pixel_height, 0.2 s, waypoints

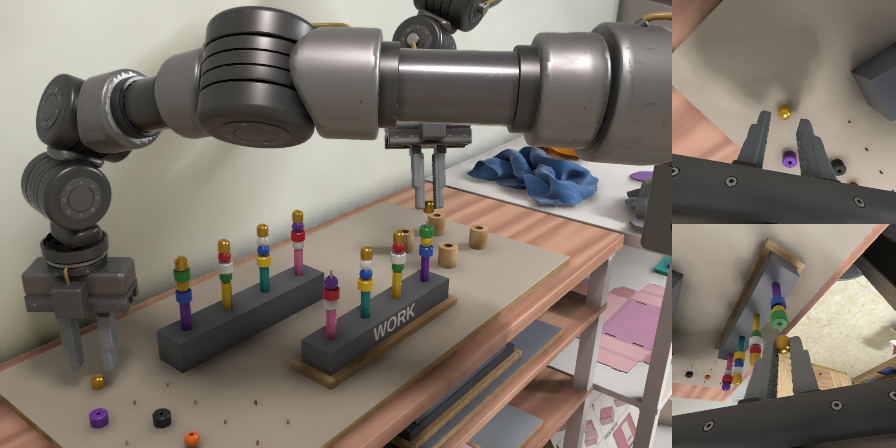R 127 346 899, 3 91 -42, 100 0 7, 14. L -282 467 702, 0 100 0, 100 0 -1, 28. Base. Camera 521, 0 39 92, 100 0 0

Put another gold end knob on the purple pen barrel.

R428199175500499500495 L092357054500500500500 B500500500
